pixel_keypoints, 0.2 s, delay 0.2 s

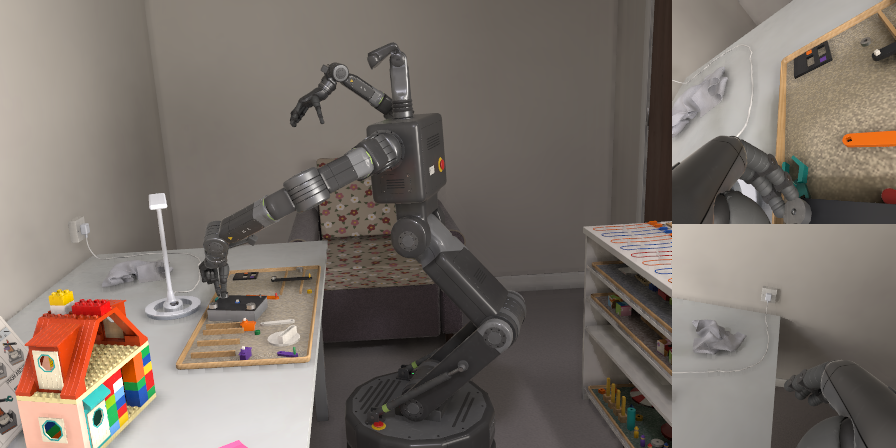R -108 -384 2458, -5 99 -16, -95 0 30, 96, tips 15 -12 123, 21 106 124, 4 106 125, -13 107 122, -28 104 102. L -335 201 1927, 6 97 25, 36 21 -91, 14, tips 15 -30 124, 23 -63 125, 6 -56 125, -10 -43 56, -22 -42 51. Base. Camera 696, -7 -97 -24

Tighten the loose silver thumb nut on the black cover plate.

R472301500485345500456347500 L383542501389604498386597502t500502500i501499500m500499500r500500500l500500500 B500500500
